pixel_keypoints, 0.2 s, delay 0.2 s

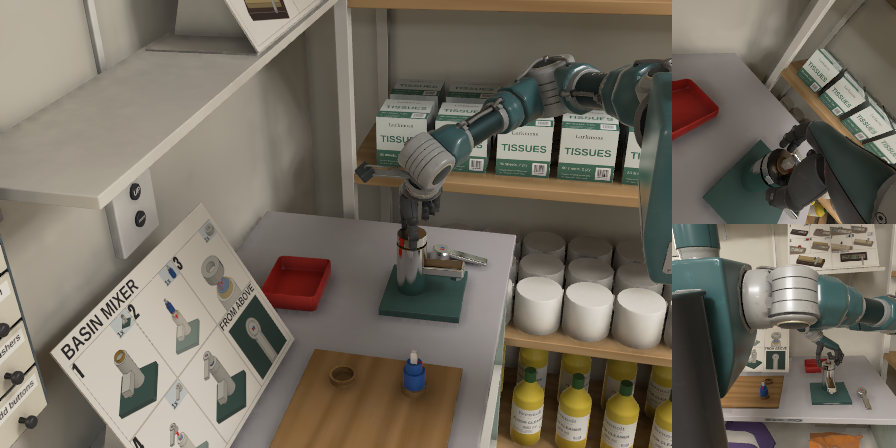R 140 16 1474, 4 87 49, 1 -49 87, 61, tips 14 9 124, 24 84 125, 6 85 125, -10 40 66, -21 40 59. Base. Camera 1753, -5 -87 -48

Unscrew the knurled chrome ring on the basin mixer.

R574426500574528502575498498t500500500i500500500m500500500r500500500l500500500
